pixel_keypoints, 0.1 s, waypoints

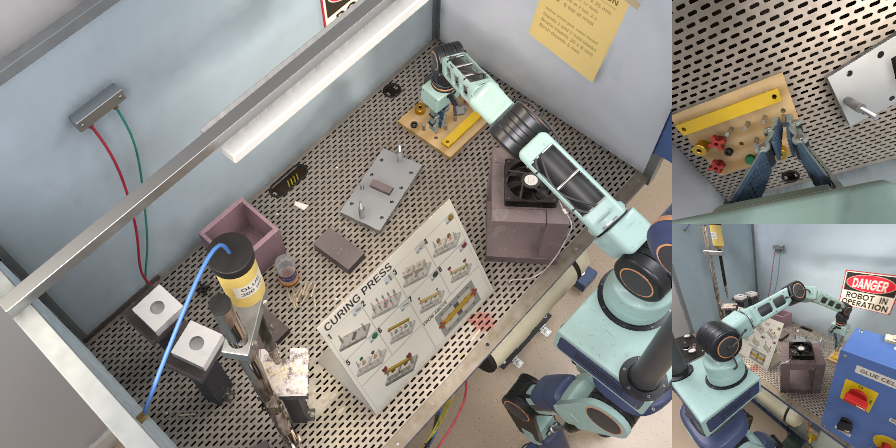R 269 -269 2072, 2 43 90, -76 60 -27, 8. Base. Camera 1746, -9 -51 -86

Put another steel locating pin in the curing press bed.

R592330484592365484586372485 B500500500
